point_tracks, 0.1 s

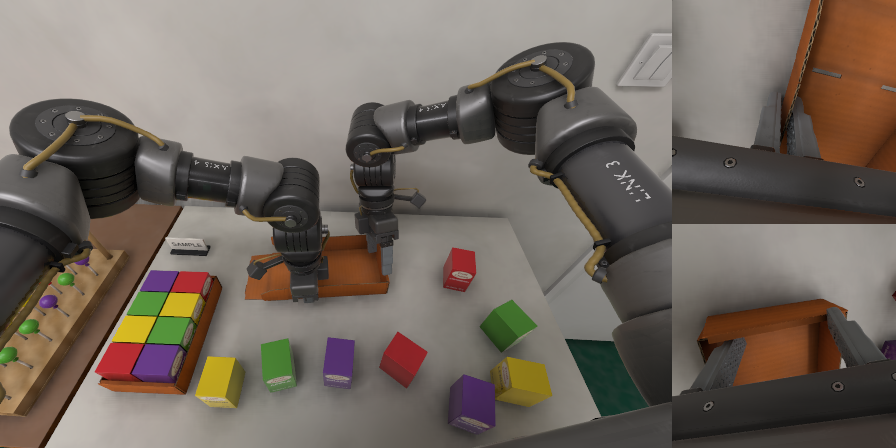R 96 75 661, 10 88 47, 23 44 -87, 80. L -59 150 632, 1 67 74, -8 -74 67, 8. Base. Head -10 47. Camera 582, 0 -68 -73
0: (376.0, 208.0, 0.605)
1: (370.6, 245.3, 0.704)
2: (386.7, 269.4, 0.617)
10: (302.4, 260.7, 0.543)
11: (307.2, 287.6, 0.641)
12: (307.4, 299.3, 0.622)
base: (0.000, 0.000, 0.000)
head: (-0.177, 0.822)

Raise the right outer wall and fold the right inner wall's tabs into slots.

0: (372.8, 207.6, 0.587)
1: (367.0, 244.7, 0.688)
2: (383.1, 270.4, 0.603)
10: (301.8, 260.2, 0.543)
11: (306.5, 284.2, 0.646)
12: (307.1, 302.7, 0.616)
